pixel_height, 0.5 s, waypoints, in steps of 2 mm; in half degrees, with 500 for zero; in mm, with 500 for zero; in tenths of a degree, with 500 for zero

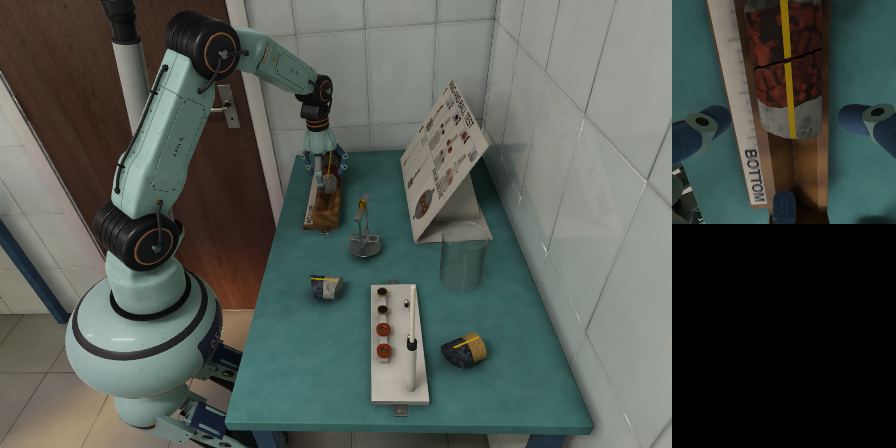R -92 640 1057, 0 100 0, 79 0 -62, 80, tips 0 -48 147, 42 24 146, -41 24 147. Base. Camera 1545, -6 61 79, 100 9 0

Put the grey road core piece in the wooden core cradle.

R307194459499562500499t500500500i500500500m500500500 B500500500
